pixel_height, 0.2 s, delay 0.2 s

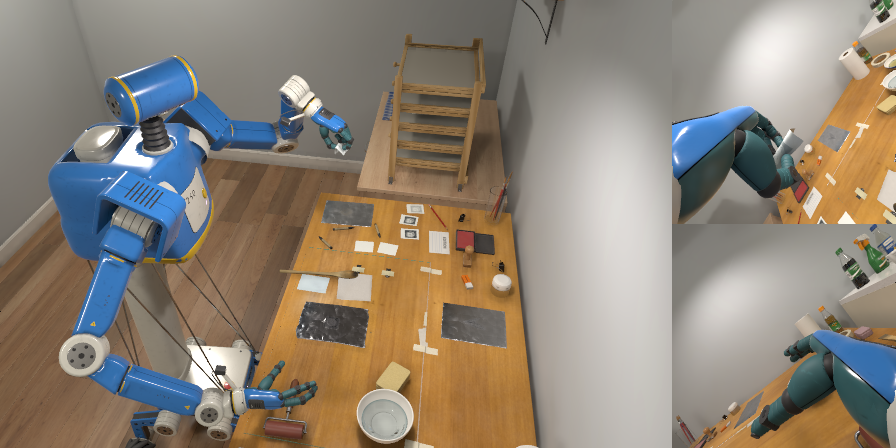R -105 1133 770, 68 5 73, 72 -17 -67, 96, tips 15 -12 123, 21 106 124, 4 106 125. L 16 816 1337, 31 95 -5, -82 30 48, 4, tips 18 -33 106, 18 -61 108, 6 -43 73. Base. Camera 1321, 0 64 77, 100 0 0

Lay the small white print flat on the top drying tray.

R295375186500500500500 L341150505500500500501t500501499i500500500m500500500 B500526498
